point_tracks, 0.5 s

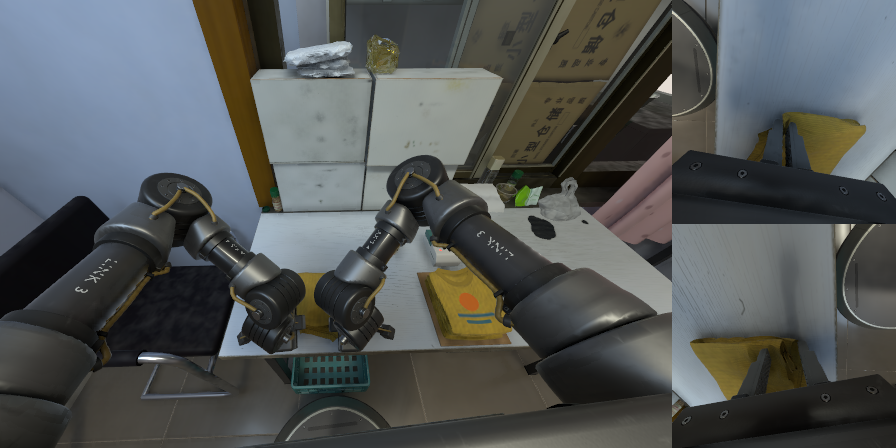R 18 277 611, -12 44 89, 2 90 -44, 38. L -113 273 621, 7 37 93, -9 -92 38, 6. Base. Camera 651, 0 -70 -71
0: (349.3, 322.6, 0.504)
1: (341.2, 313.1, 0.624)
2: (342.0, 336.4, 0.598)
10: (281.3, 323.3, 0.510)
11: (294.1, 316.4, 0.626)
12: (294.3, 326.6, 0.616)
base: (0.000, 0.000, 0.000)

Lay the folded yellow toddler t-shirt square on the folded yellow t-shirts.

0: (348.9, 323.6, 0.508)
1: (340.9, 312.7, 0.627)
2: (341.4, 332.4, 0.608)
10: (281.4, 323.3, 0.512)
11: (294.0, 316.6, 0.627)
12: (294.2, 326.9, 0.617)
